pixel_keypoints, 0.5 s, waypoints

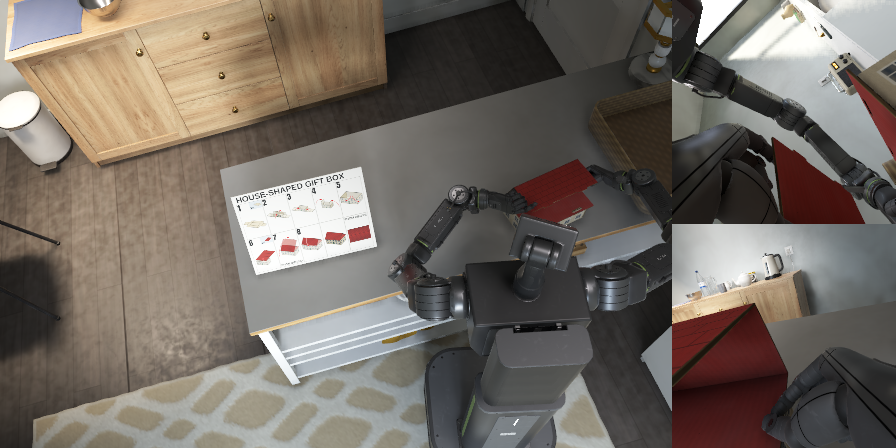R 785 -132 1929, -75 44 49, -16 -84 51, 0, tips 16 32 104, 15 43 103, 5 37 62, -8 34 54, -18 33 49. L 585 -83 1818, 91 -40 12, -37 -62 69, 42, tips 13 -2 105, 13 -77 105, 5 -37 63, -8 -34 56, -18 -33 50. Base. Camera 2518, -12 -50 -86

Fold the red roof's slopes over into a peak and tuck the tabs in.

R773412503738444503736436503t496498501i498506502m500500499r500500500l500500500 L657499511686465503695487518t500499500i500500501m500499499r500500500l500500500 B500500500
